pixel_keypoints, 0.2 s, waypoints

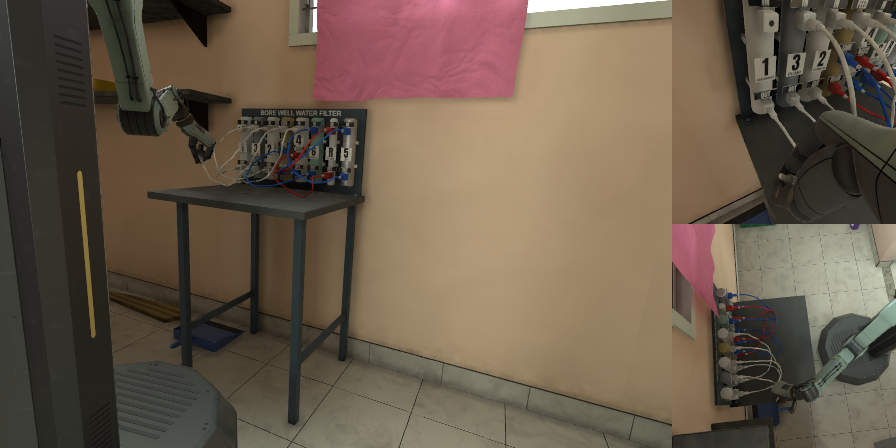R -541 -254 1423, -33 78 54, 92 13 38, 0, tips 18 49 148, 23 62 149, 8 55 75, -14 52 67. Base. Camera 887, 5 -98 -20

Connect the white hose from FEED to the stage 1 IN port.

R362374498356417494362417496t503514495i503487495m500500500r500500500 B500500500
